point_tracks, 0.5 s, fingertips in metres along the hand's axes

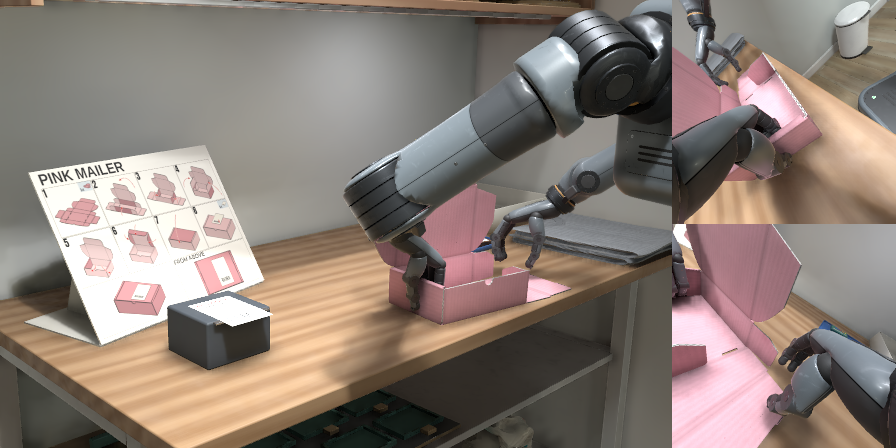R 369 69 1669, -21 98 6, -86 -21 46, 48, tips 17 15 124, 26 79 125, 6 79 124, -15 79 121. L 146 142 1441, -15 98 15, -79 -3 -62, 4, tips 16 -43 121, 25 -62 123, 6 -64 123, -14 -64 121. Base. Camera 1292, 1 -97 -23
0: (526.5, 199.8, 1.661)
1: (529.6, 260.4, 1.653)
2: (498.1, 252.9, 1.685)
3 thumb: (0.017, 0.015, 0.124)
4 index: (0.026, 0.079, 0.125)
5 middle: (0.006, 0.079, 0.124)
6 ring: (-0.015, 0.079, 0.121)
10: (428.2, 237.1, 1.423)
11: (411.9, 302.9, 1.434)
12: (421.7, 302.4, 1.448)
13 thumb: (0.016, -0.043, 0.121)
14 index: (0.025, -0.062, 0.123)
15 middle: (0.006, -0.064, 0.123)
16 ring: (-0.014, -0.064, 0.121)
base: (0.000, 0.000, 0.000)

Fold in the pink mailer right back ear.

0: (524.8, 204.2, 1.610)
1: (528.8, 266.3, 1.615)
2: (495.9, 258.5, 1.638)
4 index: (0.027, 0.078, 0.125)
5 middle: (0.006, 0.079, 0.125)
10: (427.0, 243.7, 1.425)
11: (411.7, 309.5, 1.435)
12: (419.8, 309.2, 1.447)
13 thumb: (0.021, -0.068, 0.109)
14 index: (0.024, -0.050, 0.118)
15 middle: (0.006, -0.059, 0.122)
16 ring: (-0.014, -0.060, 0.120)
